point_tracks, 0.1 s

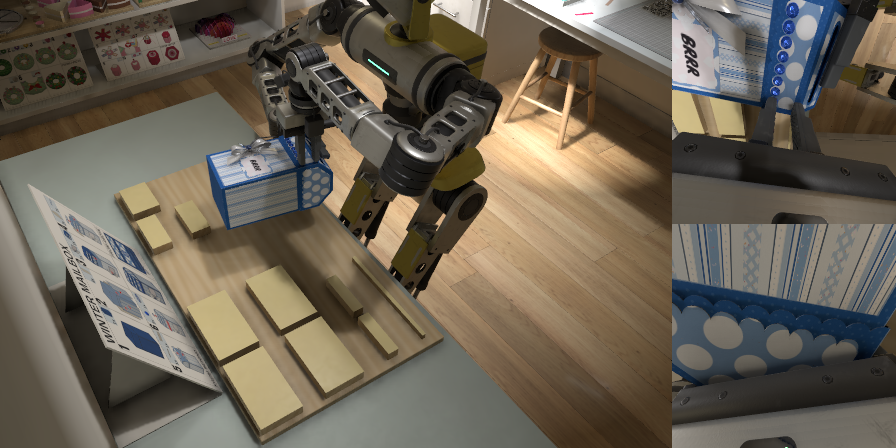R -47 -105 1366, 39 64 -66, -37 76 53, 105. L -55 -137 1270, -1 72 69, 92 -26 29, 19. Base. Camera 1018, 2 -72 -70
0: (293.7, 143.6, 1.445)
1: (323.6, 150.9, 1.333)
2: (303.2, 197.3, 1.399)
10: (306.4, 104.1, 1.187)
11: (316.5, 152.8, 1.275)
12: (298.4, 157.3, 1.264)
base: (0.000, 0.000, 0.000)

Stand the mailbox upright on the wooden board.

0: (294.0, 143.5, 1.443)
1: (320.5, 157.2, 1.340)
2: (306.8, 190.9, 1.388)
10: (310.6, 100.1, 1.168)
11: (320.7, 149.6, 1.257)
12: (302.3, 154.2, 1.246)
